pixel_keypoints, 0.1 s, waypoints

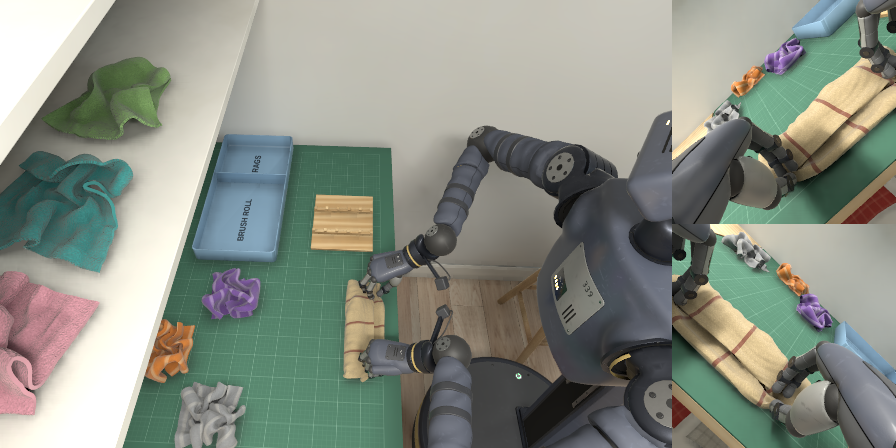R 100 173 1198, -21 64 73, -96 -1 -27, 8, tips 16 36 123, 23 58 124, 6 60 124, -9 41 59, -21 41 53. L 89 318 1082, -20 57 79, 95 32 1, 0, tips 15 -40 123, 24 -54 125, 6 -54 124, -10 -42 59, -22 -40 54. Base. Camera 1840, 0 -63 -78

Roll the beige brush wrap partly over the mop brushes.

R554558500543599499534599501t500500500i501500500m500499501r500500500l500500500 L554677499543709499533704498t500504501i500496501m500496501r500500502l500500502 B500500499
